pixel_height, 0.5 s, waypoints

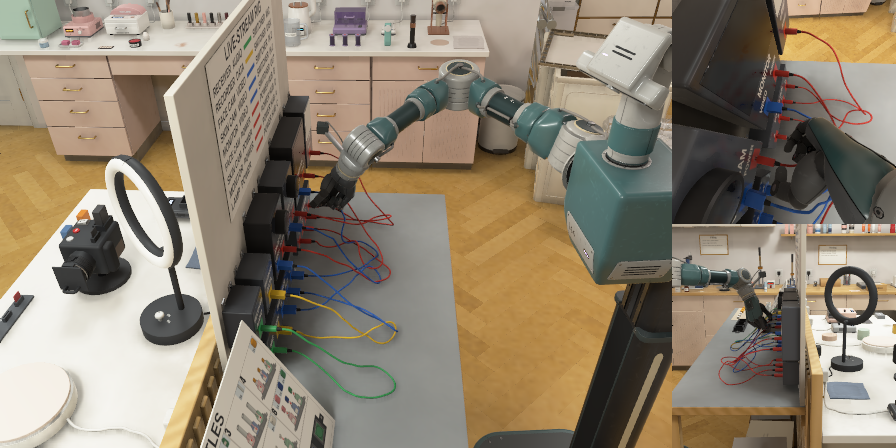R -80 790 1171, -64 70 -31, 16 52 84, 12, tips 17 28 107, 18 66 108, 6 44 74, -10 40 67, -21 39 60. Base. Camera 972, -2 58 81, 100 3 0

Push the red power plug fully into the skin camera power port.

R301216163500500500499t500500500i500500500m500500500r500500500l500500500 B500500500
